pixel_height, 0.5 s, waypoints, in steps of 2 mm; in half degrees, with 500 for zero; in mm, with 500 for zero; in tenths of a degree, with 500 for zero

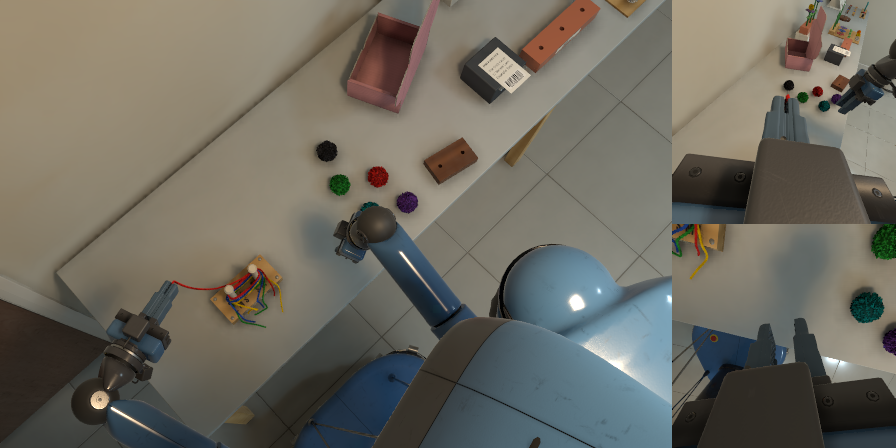R 18 1399 394, -26 96 11, 37 0 93, 22. L -303 1168 242, 41 25 88, 91 0 -43, 2. Base. Camera 2366, 0 95 30, 100 0 0

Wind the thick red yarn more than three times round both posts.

R345243484500499500500 L235292564481487507498 B500500500
